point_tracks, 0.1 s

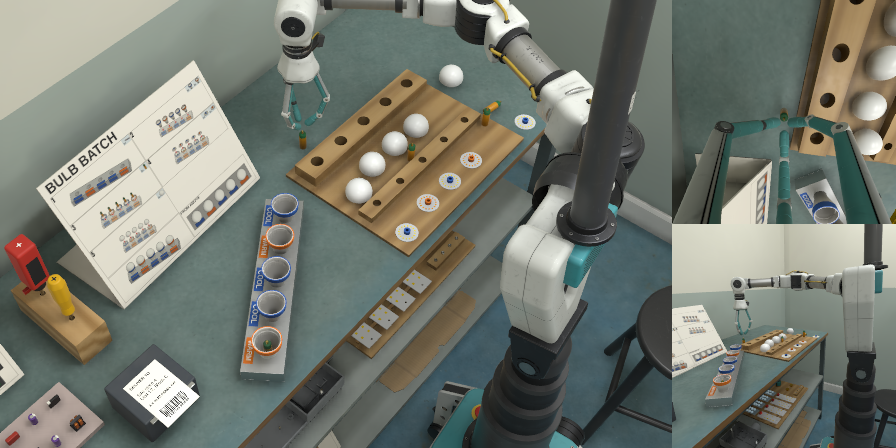R -76 -224 1952, 1 61 79, 49 69 -54, 13, tips 0 -13 200, 11 7 199, -11 7 199. Base. Camera 1488, 0 -61 -79
0: (298.2, 79.7, 1.857)
1: (296.8, 115.5, 1.961)
2: (303.9, 125.0, 1.943)
3: (0.000, -0.013, 0.200)
4: (0.011, 0.007, 0.199)
5: (-0.011, 0.007, 0.199)
base: (0.000, 0.000, 0.000)

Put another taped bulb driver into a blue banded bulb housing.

0: (299.7, 86.0, 1.871)
1: (297.6, 120.4, 1.976)
2: (306.0, 131.7, 1.955)
3: (0.000, -0.016, 0.200)
4: (0.014, 0.008, 0.200)
5: (-0.014, 0.008, 0.200)
